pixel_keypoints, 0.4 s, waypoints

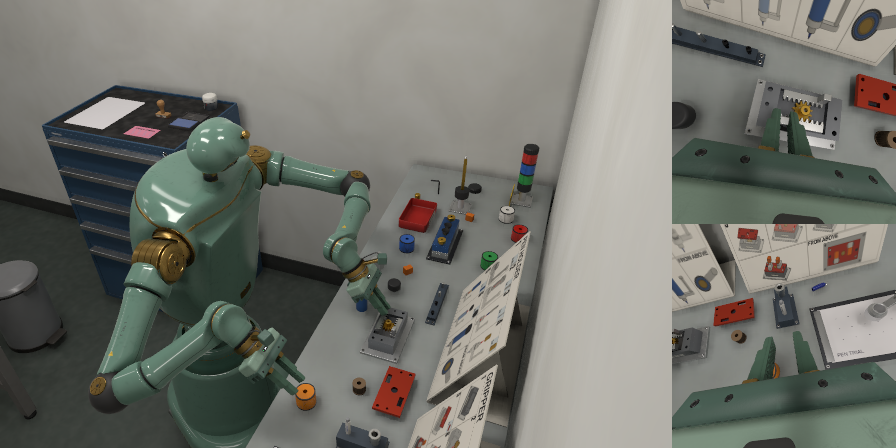R -90 350 1220, 71 68 16, -37 56 -74, 26. L 132 231 1519, 58 78 26, -39 53 -75, 11. Base. Camera 1157, -4 -81 -59

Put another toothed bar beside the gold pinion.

R419683500 L522576499546628503547621497 B500500500
